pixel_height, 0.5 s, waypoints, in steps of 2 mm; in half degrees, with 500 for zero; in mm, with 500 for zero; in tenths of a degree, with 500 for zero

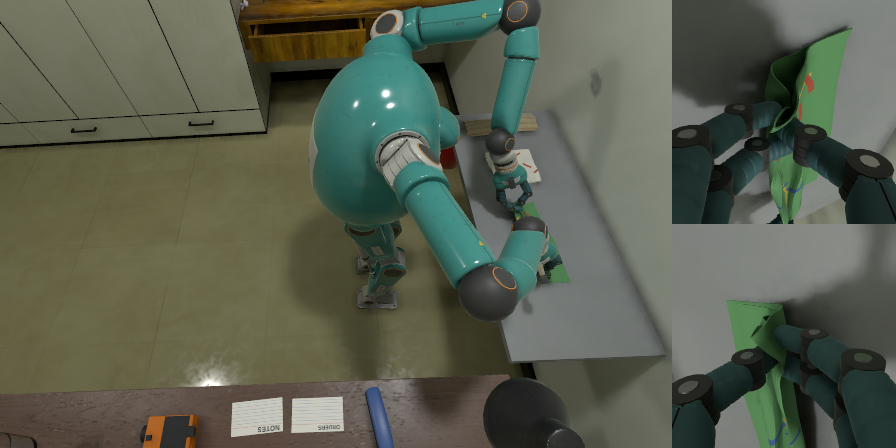R 510 957 437, 47 88 1, -88 47 -3, 0, tips 0 -10 146, 12 1 146, -12 1 147. L 497 957 646, 42 86 -29, 90 -43 3, 0, tips 0 3 145, 12 -9 146, -12 1 145. Base. Camera 1840, -4 85 53, 100 5 0

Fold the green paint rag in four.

R534270437500500494500t500523488i500484491m500482490 L510207437500500494501t500492496i500506498m500504498 B500500500
